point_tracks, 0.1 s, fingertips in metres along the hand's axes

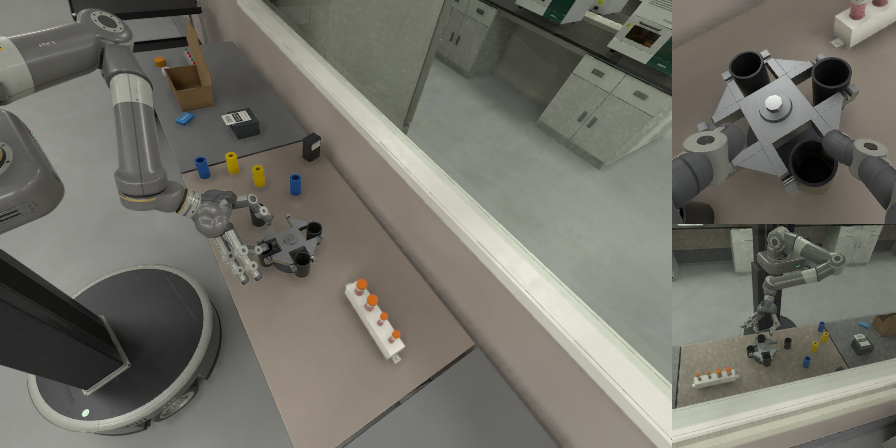R -188 19 775, 71 34 62, -5 90 -43, 58, tips 0 -42 176, 30 124 157, 0 40 178, -30 124 157. Camera 788, 11 -60 -79
0: (217.6, 213.5, 0.701)
1: (264.3, 216.7, 0.792)
2: (259.5, 244.4, 0.758)
3 thumb: (0.000, -0.042, 0.176)
4 index: (0.030, 0.124, 0.157)
5 middle: (0.000, 0.040, 0.178)
6 ring: (-0.030, 0.124, 0.157)

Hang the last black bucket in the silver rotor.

0: (212.6, 200.1, 0.725)
1: (258.8, 208.8, 0.813)
2: (251.3, 234.6, 0.775)
